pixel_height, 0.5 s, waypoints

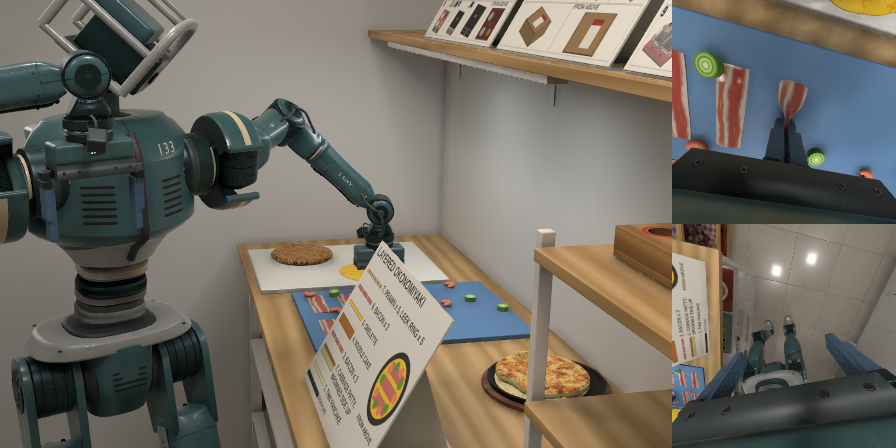R -333 314 1178, 0 100 0, -82 0 -58, 110. L 100 685 1943, 0 100 1, 98 0 19, 3. Base. Camera 711, 0 25 97, 100 0 0

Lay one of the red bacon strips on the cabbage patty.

R095225398 L393277085499500497497 B500500500
